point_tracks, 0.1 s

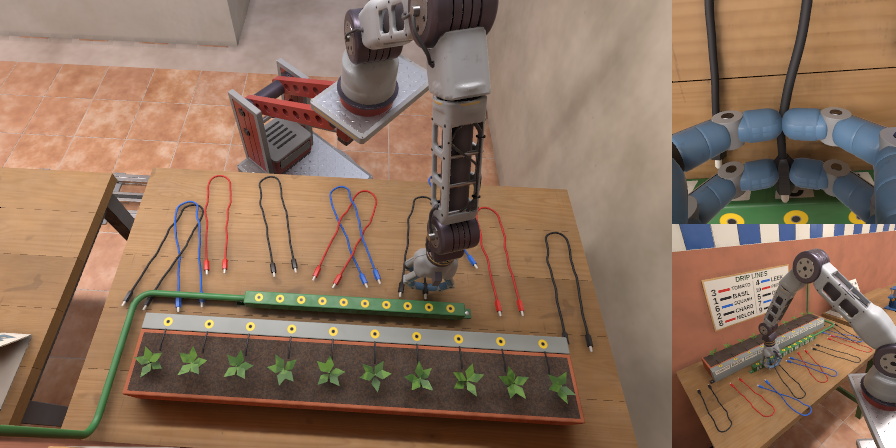R 217 139 971, -2 50 87, 100 9 -4, 0, tips 19 -8 129, 18 7 129, -18 10 131, -18 -11 131. Base. Camera 939, 1 -49 -87
0: (435.5, 259.7, 0.867)
1: (419.8, 279.8, 0.971)
2: (428.0, 280.6, 0.970)
3: (0.019, -0.008, 0.129)
4: (0.018, 0.007, 0.129)
5: (-0.018, 0.010, 0.131)
6: (-0.018, -0.011, 0.131)
base: (0.000, 0.000, 0.000)

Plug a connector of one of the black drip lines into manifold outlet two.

0: (435.7, 258.9, 0.864)
1: (419.9, 279.1, 0.969)
2: (428.2, 279.9, 0.968)
3: (0.019, 0.009, 0.116)
4: (0.018, -0.019, 0.108)
5: (-0.018, -0.019, 0.107)
6: (-0.018, 0.019, 0.107)
